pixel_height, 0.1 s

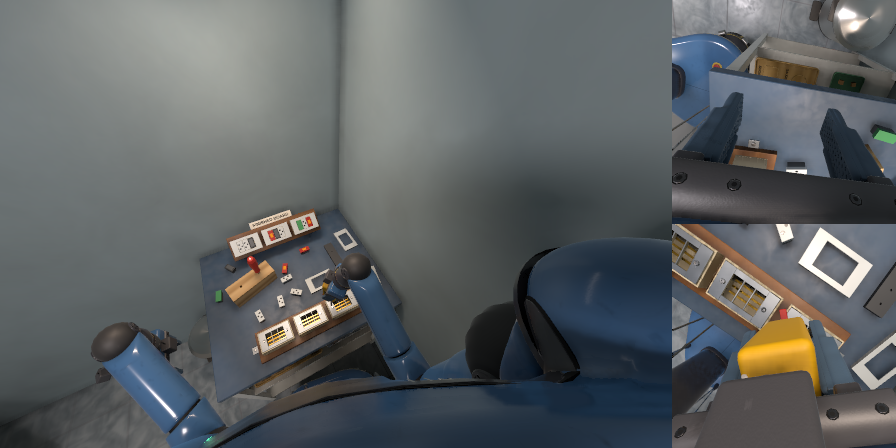R -21 721 301, -32 94 13, 32 -2 95, 46. L -471 757 109, 0 100 0, -44 0 90, 72. Base. Camera 932, 0 78 63, 100 0 0

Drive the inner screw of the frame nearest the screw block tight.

R329291202497500499490 L174357175500500500500 B500500500
